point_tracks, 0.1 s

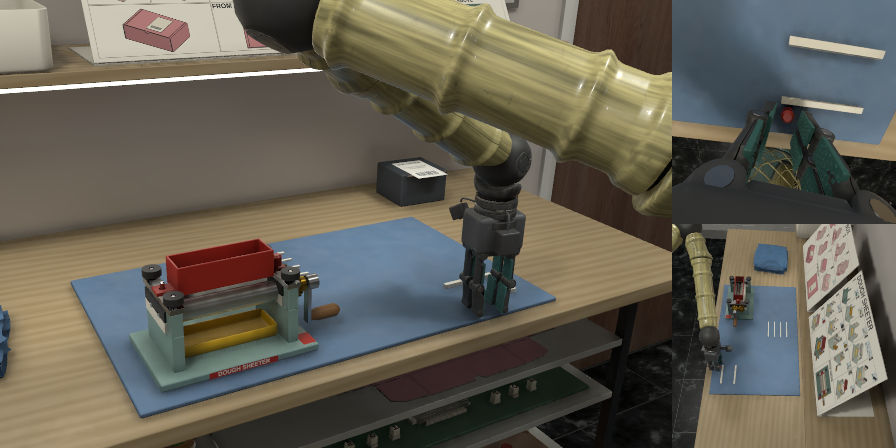R 237 117 1170, -2 93 37, 94 -11 34, 30. Base. Camera 562, 3 -93 -37
0: (492.3, 226.5, 1.126)
1: (470.6, 299.1, 1.161)
2: (498.2, 294.6, 1.178)
base: (0.000, 0.000, 0.000)

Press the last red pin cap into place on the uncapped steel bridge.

0: (492.0, 228.3, 1.126)
1: (470.2, 300.8, 1.162)
2: (497.9, 296.3, 1.179)
